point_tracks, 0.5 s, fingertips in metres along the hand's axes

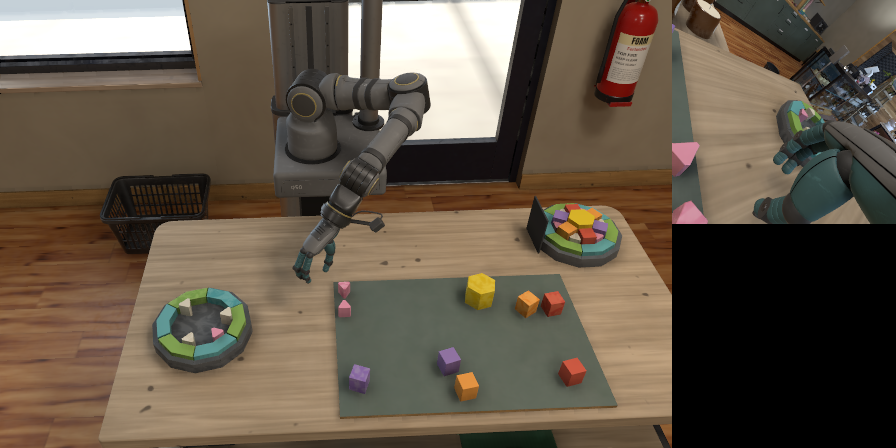R -41 99 1252, -6 78 62, -79 34 -51, 36, tips 13 15 105, 20 64 105, 6 64 106. Base. Camera 974, -1 -76 -66
0: (317.4, 225.5, 1.178)
1: (325.9, 265.9, 1.266)
2: (303.9, 276.3, 1.238)
3 thumb: (0.013, 0.015, 0.105)
4 index: (0.020, 0.064, 0.105)
5 middle: (0.006, 0.064, 0.106)
base: (0.000, 0.000, 0.000)

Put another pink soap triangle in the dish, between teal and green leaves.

0: (353.9, 220.8, 1.191)
1: (357.7, 262.8, 1.277)
2: (335.0, 270.4, 1.250)
3 thumb: (0.013, 0.014, 0.105)
5 middle: (0.006, 0.063, 0.106)
